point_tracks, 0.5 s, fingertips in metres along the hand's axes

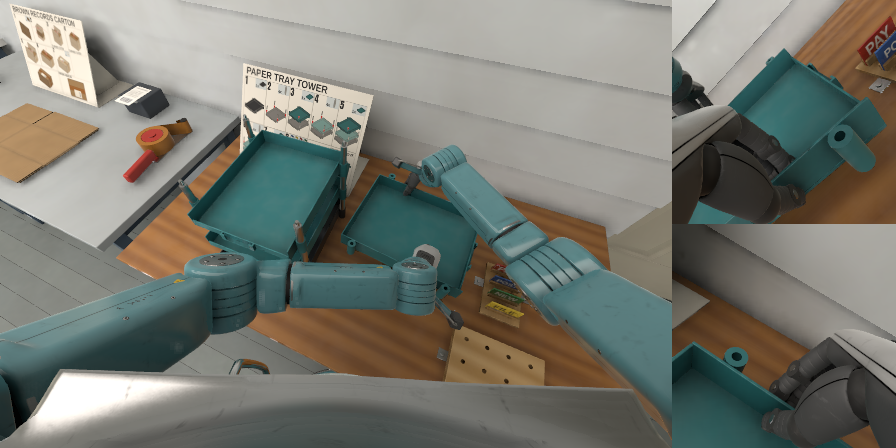R 206 -97 771, -26 52 82, 46 -68 57, 0, tips 16 39 124, 25 52 126, 7 53 124. L 189 118 625, 3 49 87, -48 77 -41, 0, tips 15 -40 124, 24 -53 126, 6 -53 125. Base. Camera 672, 0 -56 -83
0: (429.7, 159.6, 0.673)
1: (405.7, 191.4, 0.765)
2: (407.9, 187.2, 0.776)
3 thumb: (0.016, 0.039, 0.124)
4 index: (0.025, 0.052, 0.126)
5 middle: (0.007, 0.053, 0.124)
10: (431.0, 253.7, 0.520)
11: (415.0, 277.5, 0.621)
12: (418.1, 270.1, 0.629)
13 thumb: (0.015, -0.040, 0.124)
14 index: (0.024, -0.053, 0.126)
15 middle: (0.006, -0.053, 0.125)
base: (0.000, 0.000, 0.000)

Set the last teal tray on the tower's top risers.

0: (468.7, 132.2, 0.607)
1: (436.3, 167.4, 0.706)
2: (440.3, 164.1, 0.715)
3 thumb: (0.017, 0.055, 0.119)
4 index: (0.022, 0.044, 0.123)
5 middle: (0.006, 0.048, 0.122)
10: (431.4, 216.6, 0.472)
11: (414.1, 248.6, 0.573)
12: (420.1, 242.7, 0.579)
13 thumb: (0.017, -0.054, 0.118)
14 index: (0.022, -0.046, 0.123)
15 middle: (0.005, -0.046, 0.121)
